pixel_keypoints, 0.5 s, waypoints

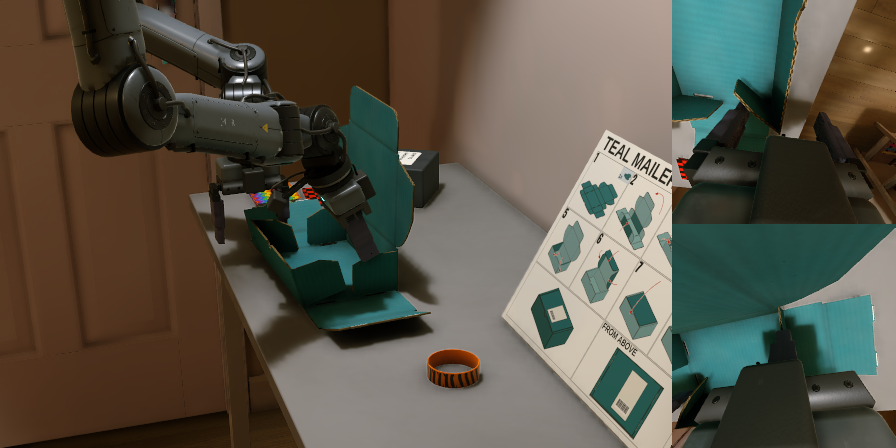R 46 38 1660, 40 80 44, 30 34 -89, 0. L -137 10 1817, 3 94 35, -95 13 -28, 94. Base. Camera 706, -4 -93 -36

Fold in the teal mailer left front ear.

R501445501530540502535549499 L418405496400515499445505493 B500500500
